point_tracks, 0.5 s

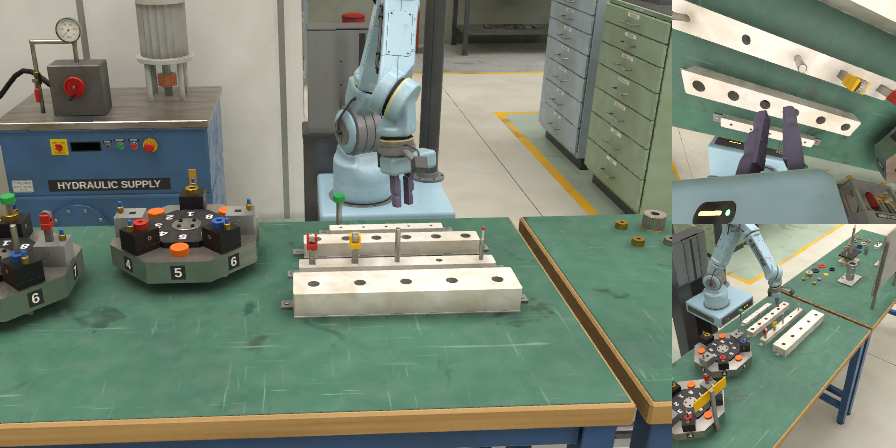R 119 -45 1406, 7 95 29, -84 21 -50, 17. Base. Camera 655, 0 -92 -40
0: (395.5, 136.1, 1.372)
1: (405.8, 197.1, 1.416)
2: (390.4, 200.9, 1.397)
base: (0.000, 0.000, 0.000)

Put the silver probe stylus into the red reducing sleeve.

0: (461.1, 145.4, 1.353)
1: (471.0, 207.4, 1.393)
2: (456.4, 211.4, 1.375)
